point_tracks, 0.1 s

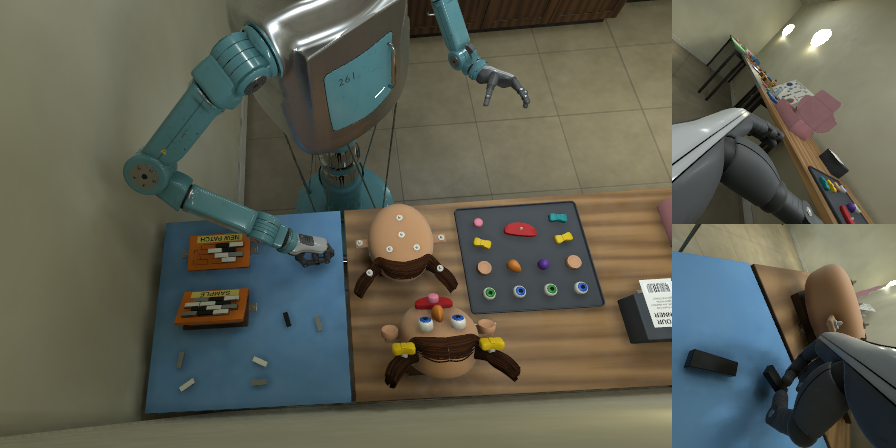R -49 113 1153, 13 69 71, 98 -22 3, 2, tips 18 34 106, 18 58 107, 7 44 67. L 506 -362 1239, 0 93 -38, -100 1 4, 96, tips 15 12 123, 21 -106 124, 4 -106 125. Base. Camera 1114, -6 -38 -92
0: (309.7, 234.9, 1.068)
1: (313.5, 264.8, 1.153)
2: (321.1, 263.1, 1.154)
3: (0.018, 0.034, 0.106)
4: (0.018, 0.058, 0.107)
5: (0.007, 0.044, 0.067)
10: (499.4, 69.4, 1.285)
11: (485.5, 101.6, 1.242)
12: (525.1, 100.7, 1.237)
13: (0.015, 0.012, 0.123)
14: (0.021, -0.106, 0.124)
15: (0.004, -0.106, 0.125)
base: (0.000, 0.000, 0.000)

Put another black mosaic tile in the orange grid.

0: (301.4, 233.1, 1.061)
1: (303.4, 263.2, 1.146)
2: (310.6, 262.7, 1.146)
3: (0.018, 0.037, 0.104)
4: (0.019, 0.056, 0.106)
5: (0.007, 0.044, 0.066)
